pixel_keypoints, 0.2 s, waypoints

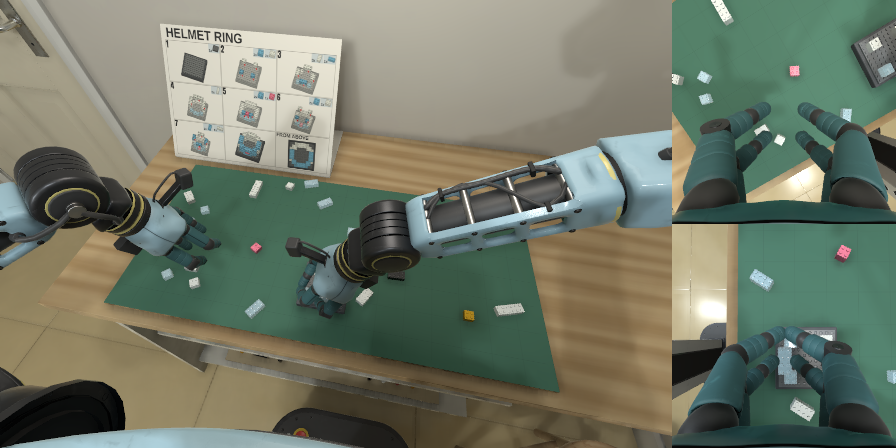R -41 114 526, -46 45 76, 18 -80 58, 0, tips 19 -5 131, 19 8 131, -19 15 131, -19 -13 131. L -236 34 528, 25 33 91, 74 53 -40, 27, tips 19 22 131, 19 -21 131, -19 -21 131, -19 21 131. Base. Head 10 53. Camera 1354, 0 -59 -80

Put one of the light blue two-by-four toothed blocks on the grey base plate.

R509564507474607506477591506t500502499i500496498m500494498r500506498 L306492499372540497355515501t500500500i500500500m500500500r500500500 B500500500 E501500
